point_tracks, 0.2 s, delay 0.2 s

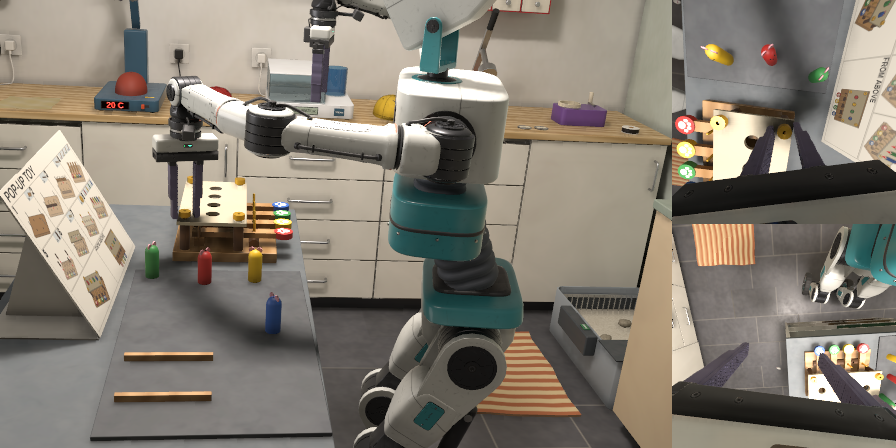R -42 -332 1990, -7 94 35, -10 34 -94, 128. L -322 -26 1691, -7 94 34, -92 7 -38, 35. Base. Camera 693, 7 -94 -35
0: (321.1, 42.9, 1.949)
1: (321.6, 86.1, 2.060)
2: (314.5, 96.8, 1.921)
10: (184.5, 156.5, 1.650)
11: (171.3, 211.6, 1.680)
12: (197.0, 209.9, 1.701)
base: (0.000, 0.000, 0.000)

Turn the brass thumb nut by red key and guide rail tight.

10: (184.2, 156.6, 1.649)
11: (179.4, 211.1, 1.687)
12: (188.9, 210.5, 1.694)
